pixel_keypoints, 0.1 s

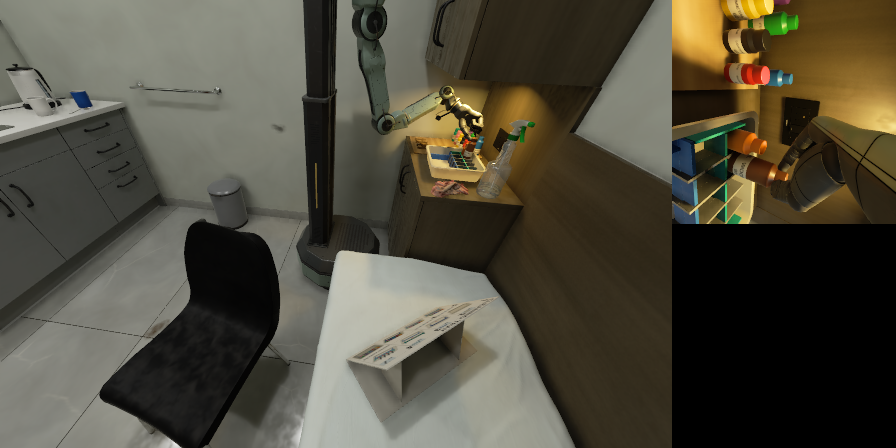R 682 -426 1228, 5 96 -28, 98 0 18, 6, tips 20 38 149, 21 73 150, 8 54 76, -14 52 67. Base. Camera 1375, 3 -78 -62

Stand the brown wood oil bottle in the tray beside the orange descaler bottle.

R628348511633378513634378510t502515496i502485495m500500500r500499501 B500500500
